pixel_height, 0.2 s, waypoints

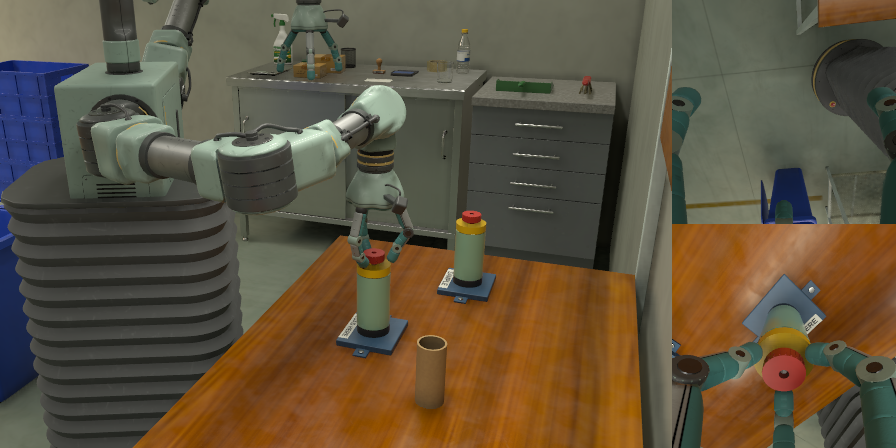R 61 476 1091, 0 100 0, -99 0 13, 43, tips 0 -29 147, 25 15 147, -26 15 147. L -65 261 1710, 0 100 0, 6 0 -100, 142, tips 0 82 147, 71 -41 147, -71 -41 147. Base. Camera 635, 0 36 93, 100 1 0

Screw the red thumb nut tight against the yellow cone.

R373252159500419500501i500500500m500500500 L309068374 B500500500
